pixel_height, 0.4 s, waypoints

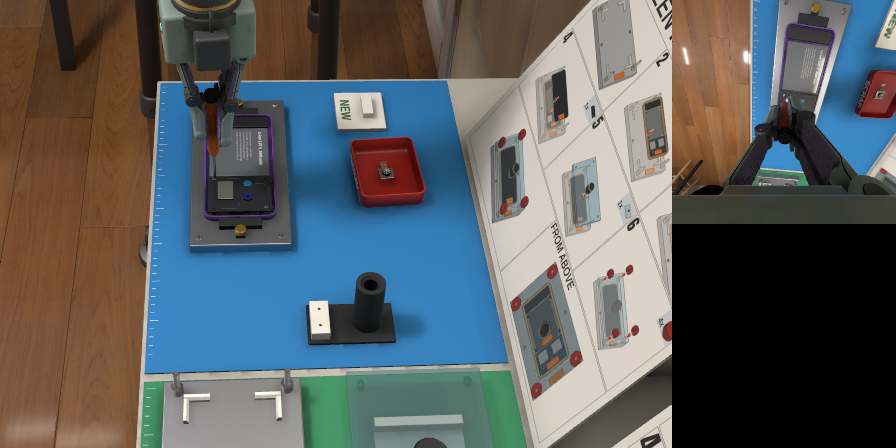R -89 746 847, 0 100 0, 98 0 20, 9. Camera 851, 3 72 69, 100 -5 0

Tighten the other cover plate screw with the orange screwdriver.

R210119106500397500491
